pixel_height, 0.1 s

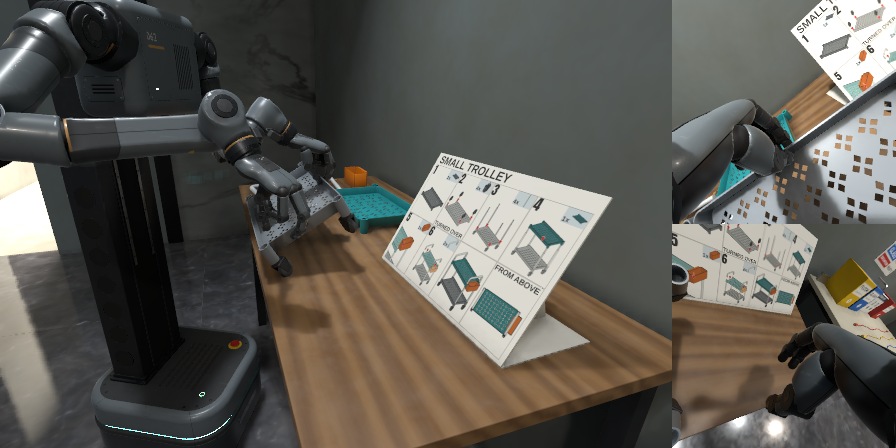R -101 240 636, -1 100 0, 90 1 -43, 50, tips 16 13 123, 27 80 125, 6 80 125, -13 40 66. L -40 231 977, 20 98 6, -94 21 -26, 0, tips 17 -42 123, 24 -57 124, 6 -57 123, -14 -43 56. Base. Camera 413, 0 35 94, 100 0 0

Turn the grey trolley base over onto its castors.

R281226173500500500499t500500500i500500500m500500500r500501499 L325183168500500501500t506468482i499517493m500513493r500500500 B500500500
